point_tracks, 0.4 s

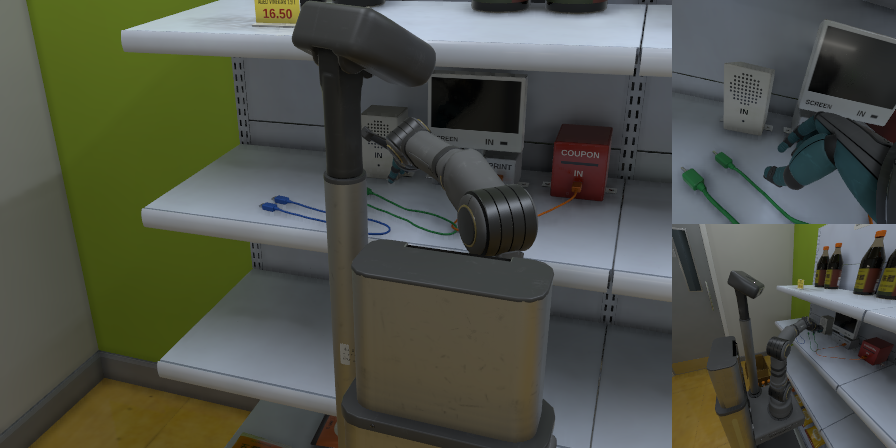R 121 -97 1471, -31 55 78, 62 -50 60, 14, tips 13 21 104, 13 58 105, 5 36 62. Base. Camera 593, -4 -91 -42
0: (421.7, 133.7, 1.378)
1: (392.1, 177.2, 1.461)
2: (401.9, 169.1, 1.481)
3: (0.013, 0.021, 0.104)
4: (0.013, 0.058, 0.105)
5: (0.005, 0.036, 0.062)
base: (0.000, 0.000, 0.000)

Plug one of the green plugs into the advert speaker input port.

0: (400.8, 142.6, 1.390)
1: (366.1, 179.5, 1.474)
2: (378.6, 174.7, 1.494)
4: (0.013, 0.057, 0.105)
